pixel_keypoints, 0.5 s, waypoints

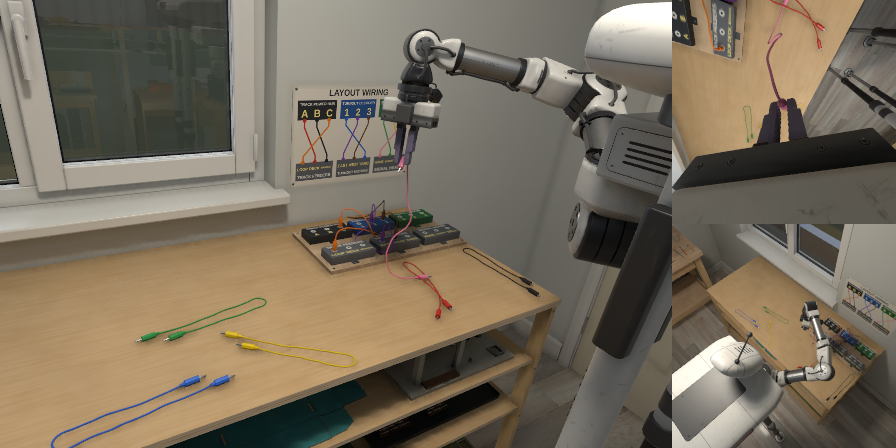R 144 -142 966, -12 93 34, 86 26 -43, 11. Base. Camera 616, 7 -91 -41

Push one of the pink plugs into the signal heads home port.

R588380649583439673590443680 B500500500
